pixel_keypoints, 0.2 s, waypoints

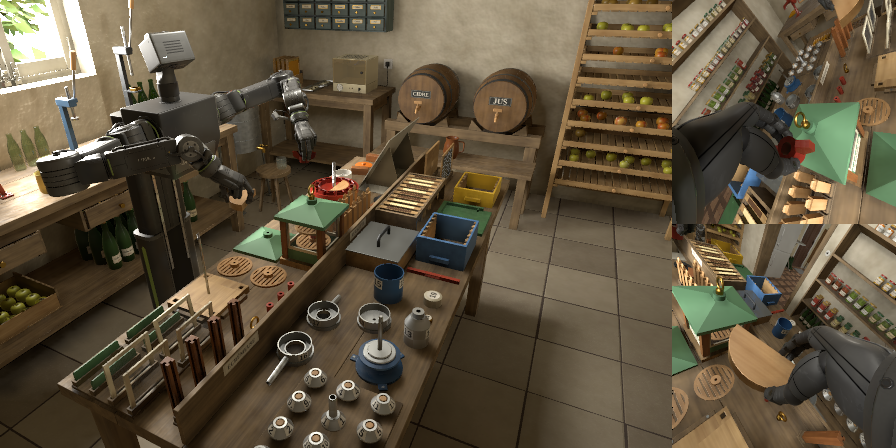R -280 -71 1307, 2 76 65, 100 0 -2, 45, tips 13 11 105, 20 69 106, 6 68 105, -9 36 47, -19 35 42. L -112 -237 1607, 4 90 43, -40 -38 83, 26, tips 12 -19 104, 20 -57 105, 6 -58 105, -9 -36 47, -18 -35 43. Base. Camera 907, -2 -88 -47

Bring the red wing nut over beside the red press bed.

R394408500393461500410461500t502524495i499488499m499489497r500500500l500500500 L465346500466396496469399504t503479494i498512497m500508497r500500500l501501501 B492557499
